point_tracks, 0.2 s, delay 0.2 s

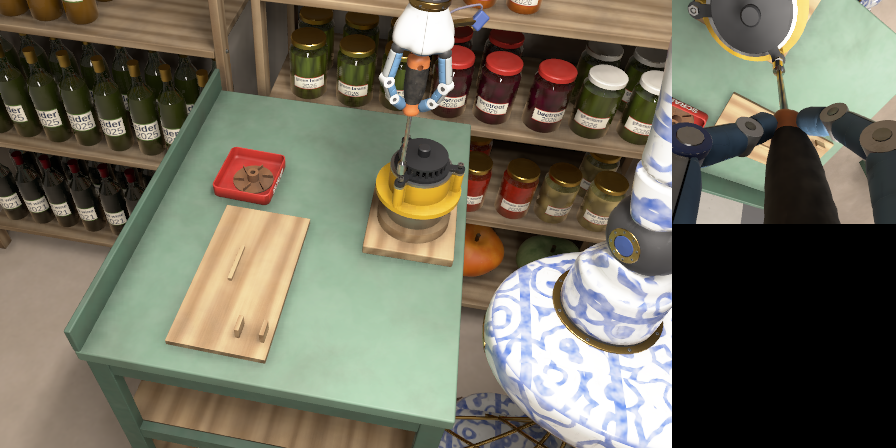R 117 -191 924, -6 73 68, -14 67 -73, 18, tips 0 -14 145, 17 8 145, -16 9 146. Base. Camera 879, 3 -68 -73
0: (424.5, 22.5, 0.843)
1: (412.1, 91.4, 0.938)
2: (411.0, 104.3, 0.910)
3: (0.000, -0.014, 0.145)
4: (0.017, 0.008, 0.145)
5: (-0.016, 0.009, 0.146)
base: (0.000, 0.000, 0.000)

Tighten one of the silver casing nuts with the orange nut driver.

0: (423.9, 28.4, 0.849)
1: (411.4, 98.7, 0.939)
2: (410.7, 106.7, 0.922)
3: (0.000, -0.004, 0.140)
4: (-0.008, 0.001, 0.131)
5: (0.009, 0.001, 0.131)
